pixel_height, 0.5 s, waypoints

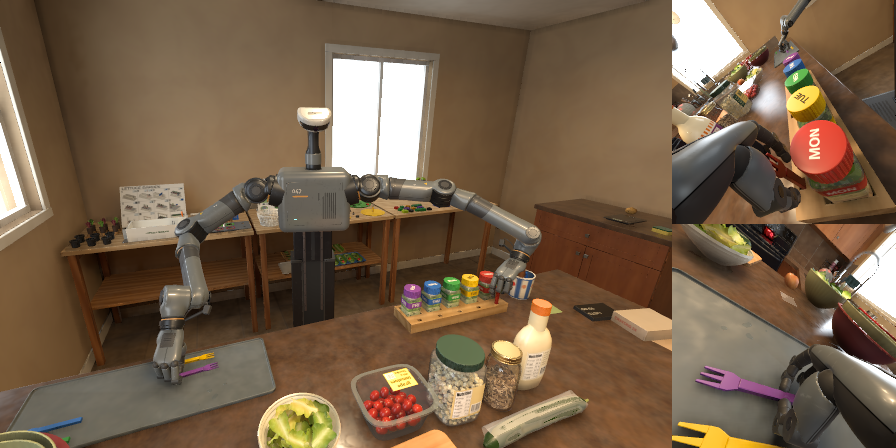R -430 697 715, 1 100 0, 11 0 -99, 1, tips 17 32 107, 25 56 109, 6 44 65, -13 41 58. L 614 618 1061, -2 100 1, 79 1 61, 21, tips 16 -20 124, 26 -72 125, 6 -44 75, -13 -40 67. Base. Camera 701, 0 32 95, 100 -1 0

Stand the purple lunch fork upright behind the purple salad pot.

R177376008500500500499t501503499i500497499m500500500r500500500 L500282124500500500501t500500500i500500500m500500500r500500500 B500500500
